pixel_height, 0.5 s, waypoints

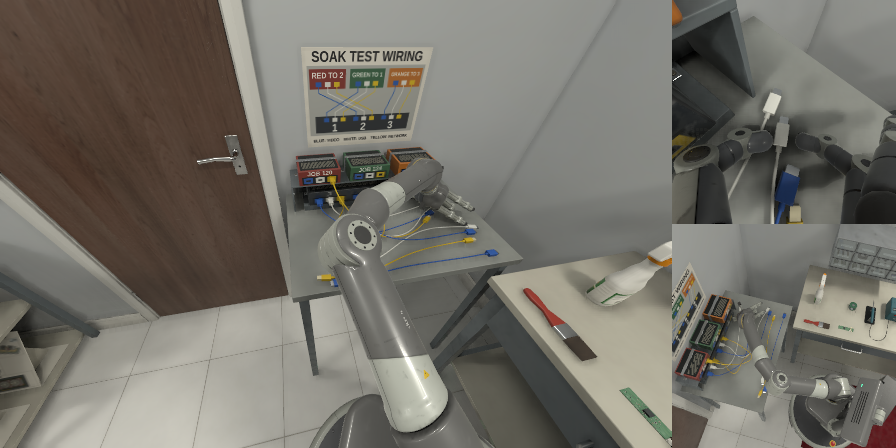R 407 550 722, 49 76 42, 73 -11 -67, 27, tips 0 -26 157, 30 125 157, 0 24 160, -30 125 156. Base. Head 17 41. Camera 559, 1 67 74, 100 -1 0

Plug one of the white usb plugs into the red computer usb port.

R433206005499500500488t500506501i500501500m500492500r500500500 B500500500
